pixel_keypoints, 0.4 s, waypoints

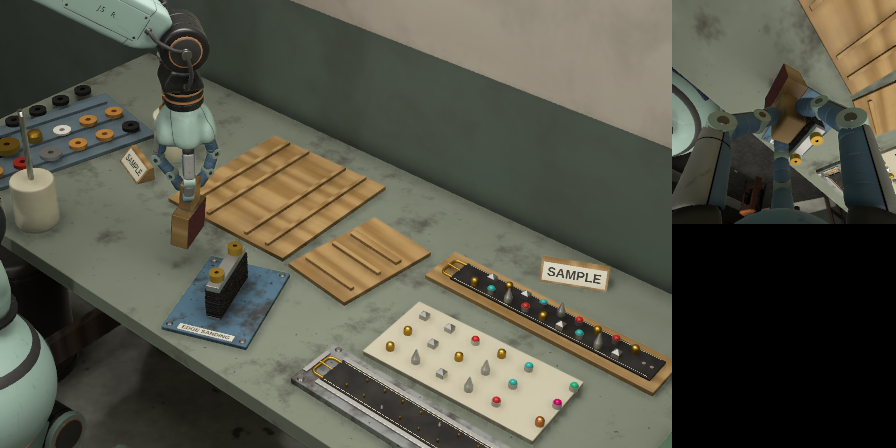R -234 -61 1769, -4 81 58, 95 21 -23, 25, tips 0 -13 143, 23 9 146, -23 9 146. Base. Camera 1133, 2 -81 -58

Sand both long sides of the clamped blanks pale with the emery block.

R351342499345438498363444500t500511494i468490482m533490481 B500500500
